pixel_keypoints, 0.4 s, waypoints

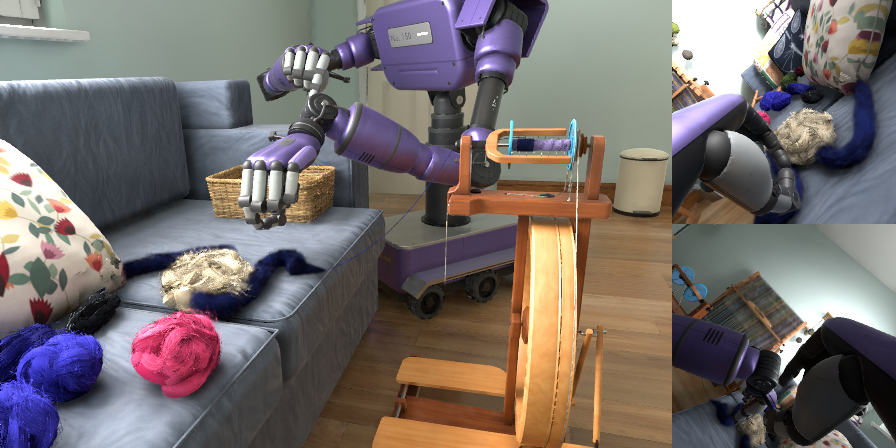R -69 -344 1387, -11 90 -42, 16 -40 -90, 27, tips 26 45 217, 27 120 219, 11 76 129, -17 71 116, -37 68 104. L -166 11 1113, -10 99 0, 44 5 90, 0, tips 29 -67 196, 32 -93 199, 10 -75 129, -17 -70 116, -38 -68 104. Camera 885, -4 -95 -29

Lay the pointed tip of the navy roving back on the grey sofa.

R480271499474325497476313503t500499500i499499500m500500500r500500500l501500500 L416446514414523516407522511t500497499i501504499m499499501r500500500l500500500
